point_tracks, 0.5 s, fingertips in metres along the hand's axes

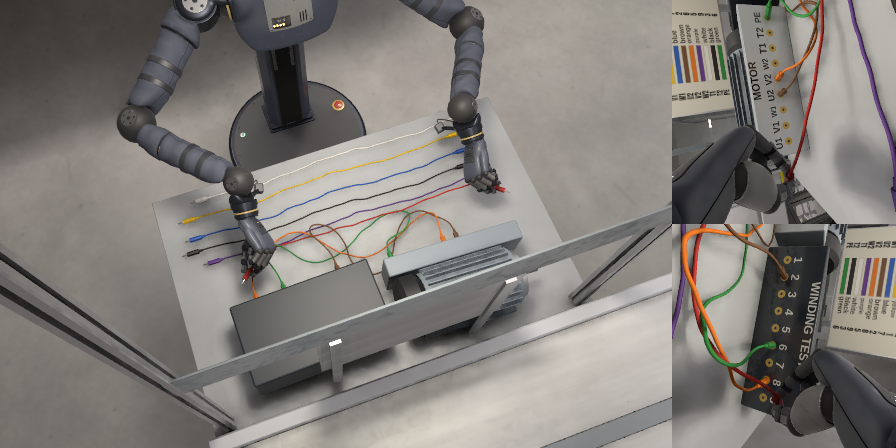R -210 113 1666, -39 87 31, 87 45 -18, 1, tips 13 35 125, 17 57 126, 7 44 65, -10 42 58, -22 41 52. L 408 -98 1756, 74 51 45, 40 -86 33, 1, tips 12 -35 124, 16 -58 125, 7 -44 65, -10 -42 58, -22 -41 53. Base. Camera 1688, -2 -38 -93
0: (266.5, 226.9, 1.629)
1: (245.6, 267.2, 1.668)
2: (252.8, 271.3, 1.664)
3 thumb: (0.013, 0.035, 0.125)
4 index: (0.017, 0.057, 0.126)
5 middle: (0.007, 0.044, 0.065)
6 ring: (-0.010, 0.042, 0.058)
7 little: (-0.022, 0.041, 0.052)
10: (462.5, 159.4, 1.703)
11: (494.0, 181.7, 1.760)
12: (491.4, 188.5, 1.753)
13 thumb: (0.012, -0.035, 0.124)
14 index: (0.016, -0.058, 0.125)
15 middle: (0.007, -0.044, 0.065)
16 ring: (-0.010, -0.042, 0.058)
17 little: (-0.022, -0.041, 0.053)
base: (0.000, 0.000, 0.000)

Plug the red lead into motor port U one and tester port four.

0: (278.7, 219.4, 1.635)
1: (268.4, 264.9, 1.670)
2: (276.6, 266.3, 1.670)
3 thumb: (0.015, 0.047, 0.121)
4 index: (0.018, 0.046, 0.123)
5 middle: (0.007, 0.045, 0.063)
6 ring: (-0.010, 0.043, 0.056)
7 little: (-0.022, 0.042, 0.051)
10: (471.2, 158.7, 1.688)
11: (498.5, 190.8, 1.736)
12: (493.4, 196.2, 1.732)
13 thumb: (0.013, -0.045, 0.121)
14 index: (0.017, -0.049, 0.122)
15 middle: (0.007, -0.045, 0.063)
16 ring: (-0.010, -0.043, 0.057)
17 little: (-0.022, -0.042, 0.051)
